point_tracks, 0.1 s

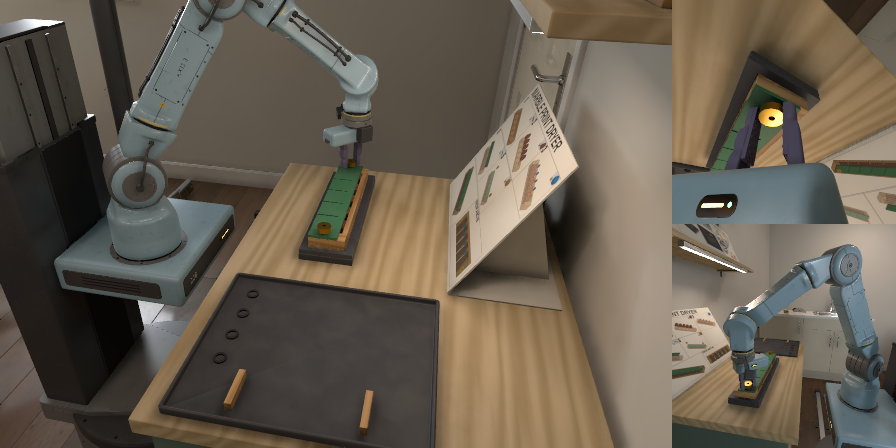R 44 -152 1211, -2 85 53, 83 -28 48, 25. Base. Camera 575, 2 -85 -53
0: (356.0, 109.6, 1.147)
1: (345.9, 160.8, 1.200)
2: (361.5, 156.6, 1.222)
base: (0.000, 0.000, 0.000)

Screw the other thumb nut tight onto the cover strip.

0: (356.8, 111.4, 1.143)
1: (350.4, 160.7, 1.206)
2: (358.9, 160.4, 1.208)
